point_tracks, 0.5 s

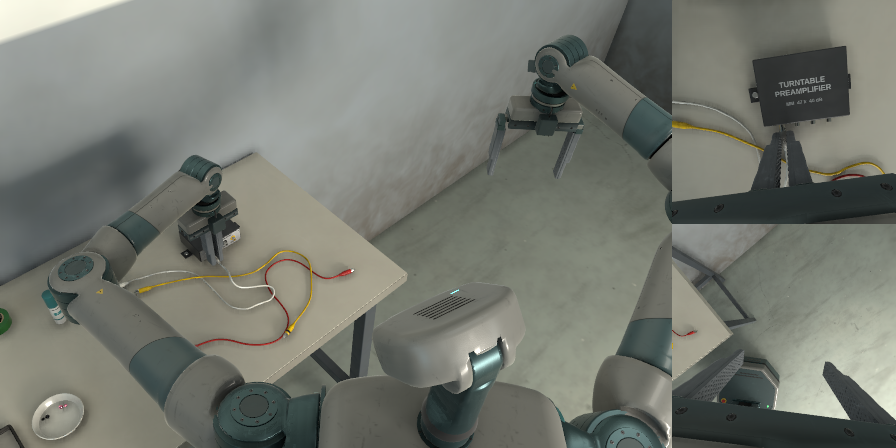R 392 -114 1262, -3 69 73, 100 5 -1, 128. L -289 79 1449, -3 70 72, 73 -47 49, 10. Camera 1943, 3 -69 -73
0: (539.0, 121.6, 1.175)
1: (487.7, 166.5, 1.262)
2: (559.1, 170.0, 1.261)
10: (208.0, 220.8, 1.362)
11: (219.1, 252.8, 1.456)
12: (208.8, 259.0, 1.441)

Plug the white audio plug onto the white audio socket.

0: (538.6, 121.5, 1.176)
1: (487.4, 166.4, 1.263)
2: (558.6, 169.9, 1.262)
10: (205.9, 218.8, 1.365)
11: (215.4, 251.1, 1.458)
12: (208.4, 255.3, 1.448)
